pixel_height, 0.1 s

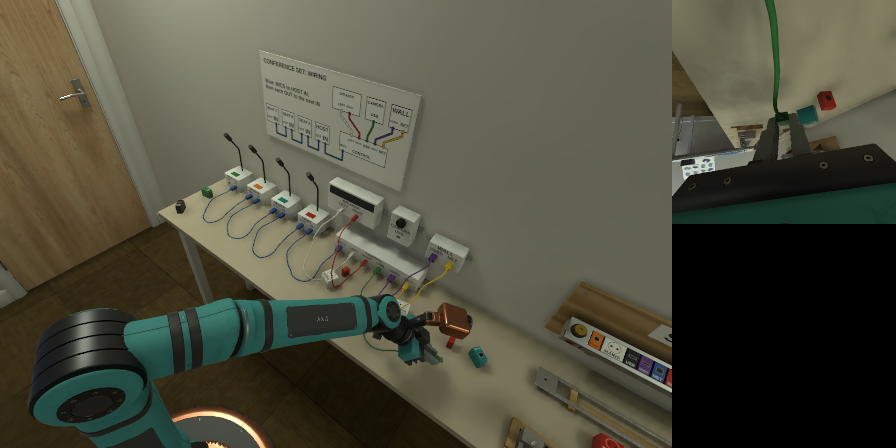R 298 815 421, 72 68 -11, 15 0 99, 16. Base. Camera 880, 3 65 76, 100 -5 0

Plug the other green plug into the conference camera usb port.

R414337114500480500484 B500500500
